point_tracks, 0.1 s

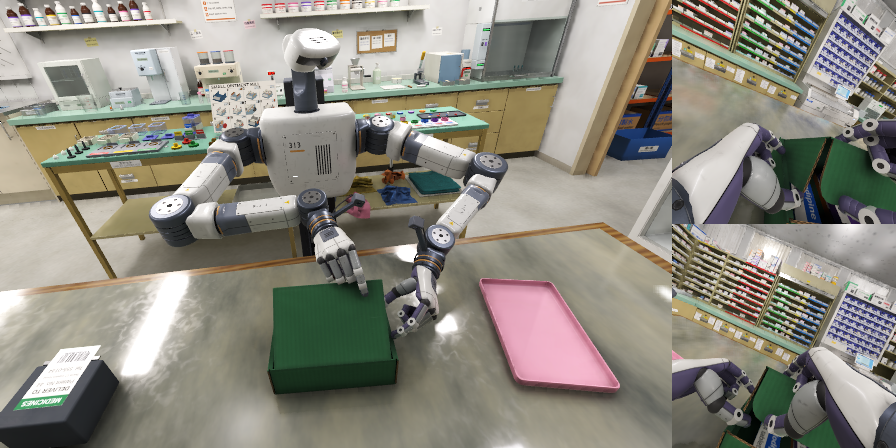R 48 124 596, 41 91 -7, 6 -10 -99, 37, tips 15 9 125, 15 77 125, 6 43 71, -10 40 63, -22 39 57. L 102 190 605, -81 58 -6, -35 -39 86, 36, tips 17 -11 125, 15 -82 125, 7 -44 74, -10 -40 66, -21 -39 59. Base. Camera 569, -5 -84 -53
0: (334.4, 230.4, 0.605)
1: (357.8, 285.2, 0.624)
2: (361.9, 288.2, 0.568)
3: (0.015, 0.009, 0.125)
4: (0.015, 0.077, 0.125)
5: (0.006, 0.043, 0.071)
6: (-0.010, 0.040, 0.063)
7: (-0.022, 0.039, 0.057)
10: (434.9, 283.1, 0.613)
11: (380.2, 310.5, 0.629)
12: (394.3, 329.2, 0.581)
13: (0.017, -0.011, 0.125)
14: (0.015, -0.082, 0.125)
15: (0.007, -0.044, 0.074)
16: (-0.010, -0.040, 0.066)
17: (-0.021, -0.039, 0.059)
base: (0.000, 0.000, 0.000)

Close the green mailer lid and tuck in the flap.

0: (335.1, 232.0, 0.606)
1: (359.3, 287.5, 0.615)
2: (362.2, 289.2, 0.573)
3: (0.015, 0.019, 0.124)
4: (0.016, 0.068, 0.124)
5: (0.006, 0.043, 0.070)
6: (-0.010, 0.040, 0.062)
7: (-0.021, 0.039, 0.057)
10: (434.8, 286.7, 0.617)
11: (383.0, 317.1, 0.626)
12: (392.1, 329.3, 0.594)
13: (0.015, -0.022, 0.124)
14: (0.015, -0.071, 0.124)
15: (0.007, -0.044, 0.071)
16: (-0.010, -0.040, 0.063)
17: (-0.021, -0.039, 0.056)
